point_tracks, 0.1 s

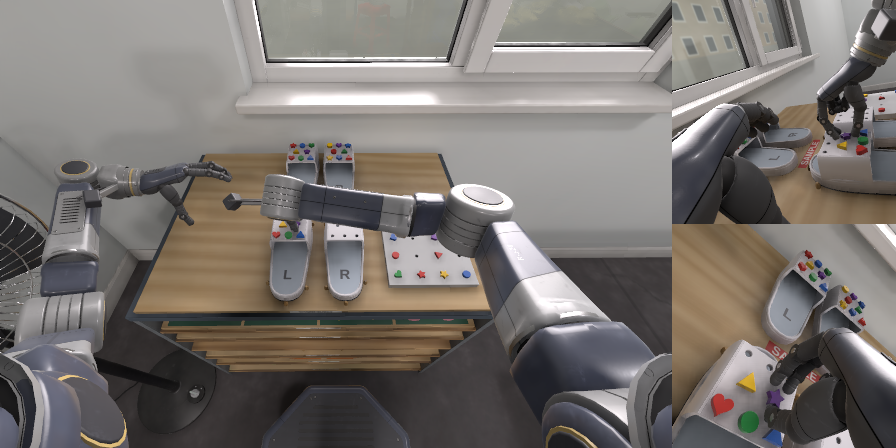R -100 -6 670, 1 61 80, 0 -80 61, 19, tips 15 29 125, 24 63 126, 6 63 126, -10 41 63, -22 39 57. L -298 -55 634, 65 53 55, -67 73 10, 96, tips 15 23 117, 21 -116 118, 4 -117 119, -12 -117 115, -28 -114 95. Base. Head 0 52. Camera 623, 0 -61 -79
0: (287.8, 186.0, 0.574)
1: (294.2, 226.7, 0.658)
2: (295.5, 214.3, 0.682)
3: (0.015, 0.029, 0.125)
4: (0.024, 0.063, 0.126)
5: (0.006, 0.063, 0.126)
6: (-0.010, 0.041, 0.063)
7: (-0.022, 0.039, 0.057)
10: (157.4, 167.0, 0.568)
11: (193.5, 217.5, 0.639)
12: (224.4, 181.2, 0.628)
13: (0.015, 0.023, 0.117)
14: (0.021, -0.116, 0.118)
15: (0.004, -0.117, 0.119)
16: (-0.012, -0.117, 0.115)
17: (-0.028, -0.114, 0.095)
base: (0.000, 0.000, 0.000)
head: (-0.003, 0.906)

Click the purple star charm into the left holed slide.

0: (287.8, 186.0, 0.574)
1: (294.1, 226.7, 0.658)
2: (295.5, 214.4, 0.682)
4: (0.023, 0.064, 0.126)
6: (-0.010, 0.040, 0.066)
7: (-0.022, 0.039, 0.059)
10: (157.4, 166.9, 0.568)
11: (193.6, 217.5, 0.639)
12: (224.4, 181.3, 0.628)
14: (0.021, -0.117, 0.117)
